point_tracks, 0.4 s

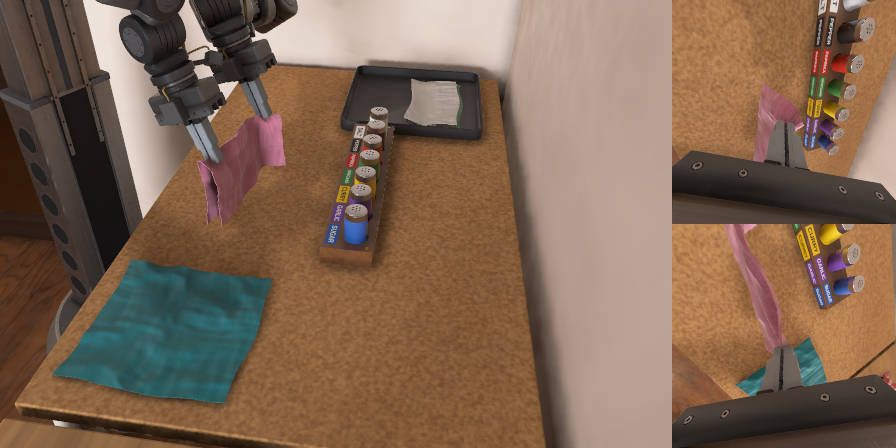R -203 -113 983, 34 83 45, 86 -7 -51, 2. L -136 -211 1111, 34 82 46, 86 -7 -50, 2. Base. Camera 677, 0 -80 -61
0: (179.0, 86.7, 0.929)
1: (207.2, 155.2, 0.989)
2: (217.2, 153.4, 0.978)
10: (235.3, 48.2, 1.056)
11: (266.7, 108.9, 1.105)
12: (257.3, 110.9, 1.116)
base: (0.000, 0.000, 0.000)

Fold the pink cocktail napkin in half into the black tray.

0: (190.3, 72.9, 0.965)
1: (215.0, 141.9, 1.016)
2: (222.4, 141.1, 1.003)
10: (261.4, 41.9, 1.076)
11: (289.4, 103.9, 1.113)
12: (280.0, 105.4, 1.130)
